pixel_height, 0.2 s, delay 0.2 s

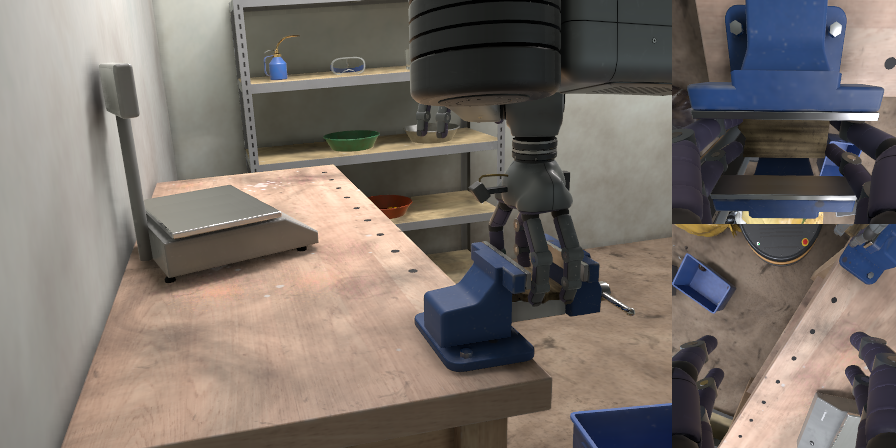R 222 169 1146, 0 100 0, -73 0 -69, 151, tips 22 -87 176, 22 87 176, -22 87 176, -22 -87 176. L 264 361 845, 0 100 0, -18 0 98, 97, tips 22 61 176, 22 -56 176, -22 -61 176, -22 61 176. Camera 447, -2 29 96, 100 6 0

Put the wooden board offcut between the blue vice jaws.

R461120278 L529282078500500500499t500501500i500499500m500499500r500501500
